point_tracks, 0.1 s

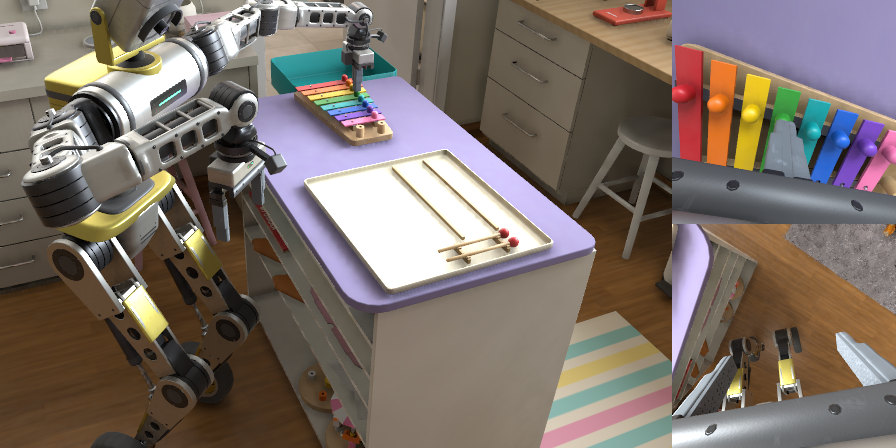R -163 -15 1235, -2 82 58, -40 53 -75, 110. L 60 -396 2074, -1 81 58, 40 54 -74, 0. Base. Camera 1719, 2 -82 -58
0: (235.9, 153.2, 1.166)
1: (258.3, 195.3, 1.284)
2: (220.7, 234.5, 1.186)
10: (357.2, 45.8, 2.004)
11: (357.4, 87.0, 2.066)
12: (354.5, 84.3, 2.081)
base: (0.000, 0.000, 0.000)

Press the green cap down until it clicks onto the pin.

0: (237.8, 151.8, 1.168)
1: (259.7, 194.2, 1.286)
2: (222.2, 233.0, 1.188)
10: (355.3, 43.2, 2.010)
11: (356.0, 84.3, 2.073)
12: (353.1, 81.6, 2.088)
